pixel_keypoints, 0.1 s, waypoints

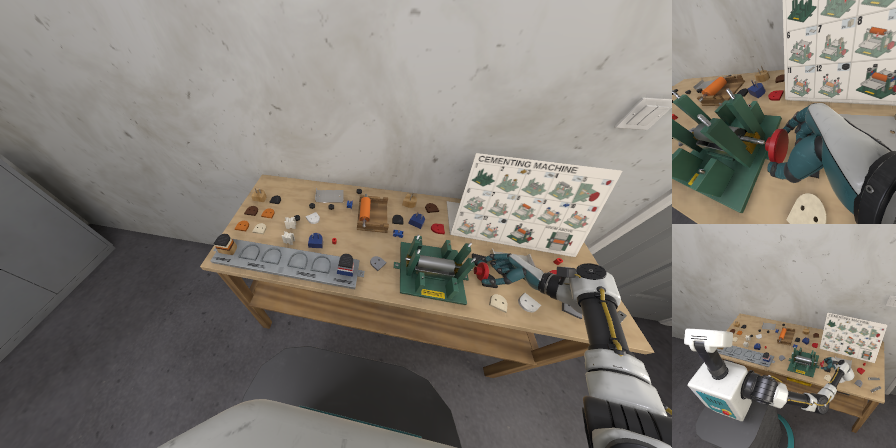R 465 148 702, -75 31 59, 19 -74 64, 34, tips 16 12 124, 15 79 125, 6 45 63, -10 43 56, -22 42 51. Base. Camera 687, -1 -65 -76

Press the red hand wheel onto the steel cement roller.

R694557500647577507645561493t502522497i502479497m500500500r500500500l500500500 B500499500
